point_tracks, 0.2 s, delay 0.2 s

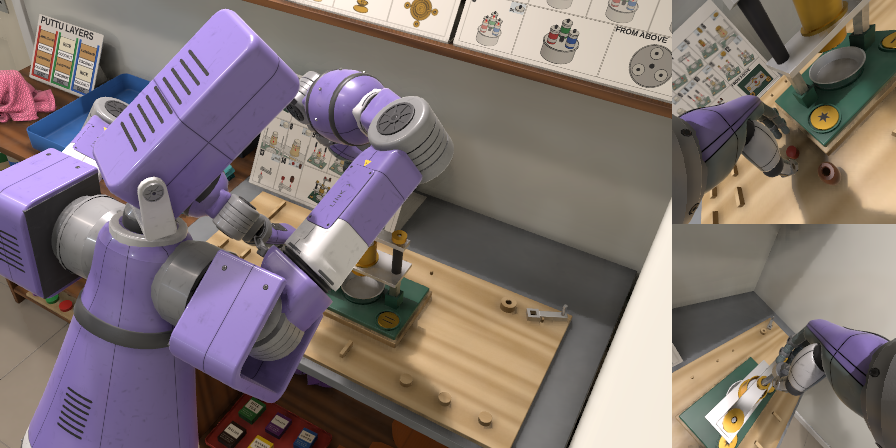R 58 -58 1297, -1 76 65, 97 17 -19, 20, tips 15 28 124, 24 63 125, 6 64 125, -10 42 56. L -103 97 1496, 0 76 65, -74 44 -51, 45, tips 15 -17 124, 24 -76 125, 6 -77 125, -10 -40 66. Base. Camera 1100, 1 -76 -65
0: (368.2, 138.1, 1.219)
1: (355.3, 190.0, 1.301)
2: (376.3, 193.5, 1.293)
3: (0.015, 0.028, 0.124)
4: (0.024, 0.063, 0.125)
5: (0.006, 0.064, 0.125)
6: (-0.010, 0.042, 0.056)
10: (284.5, 225.9, 1.418)
11: (275.3, 275.2, 1.480)
12: (298.5, 261.1, 1.513)
13: (0.015, -0.017, 0.124)
14: (0.024, -0.076, 0.125)
15: (0.006, -0.077, 0.125)
16: (-0.010, -0.040, 0.066)
base: (0.000, 0.000, 0.000)

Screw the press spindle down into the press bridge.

0: (368.9, 138.1, 1.218)
1: (355.1, 191.1, 1.298)
2: (377.9, 192.4, 1.295)
3: (0.015, 0.027, 0.124)
4: (0.024, 0.064, 0.125)
5: (0.006, 0.065, 0.125)
10: (284.5, 226.0, 1.418)
11: (275.3, 275.2, 1.480)
12: (298.5, 261.2, 1.513)
13: (0.016, -0.016, 0.124)
14: (0.024, -0.075, 0.125)
